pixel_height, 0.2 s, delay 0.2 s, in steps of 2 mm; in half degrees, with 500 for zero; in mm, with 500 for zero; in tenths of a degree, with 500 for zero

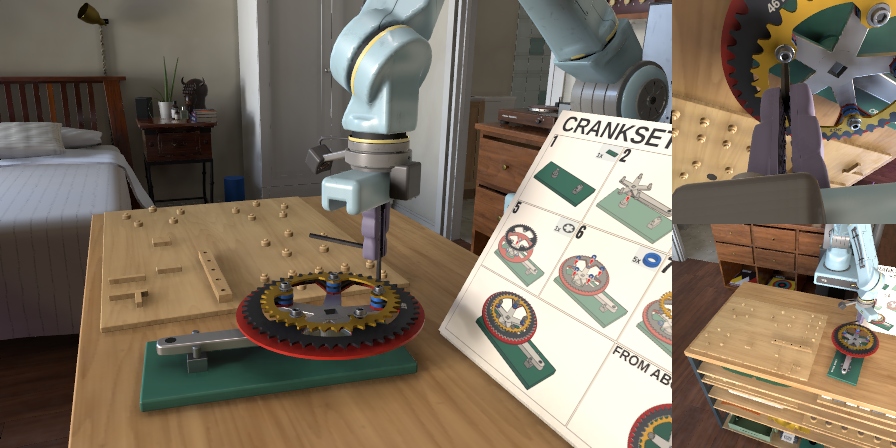R 46 200 586, 0 100 -1, -55 -1 -84, 4. Base. Camera 1156, 0 29 96, 100 -1 0

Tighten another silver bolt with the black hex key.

R374246478500418500496 B500500500
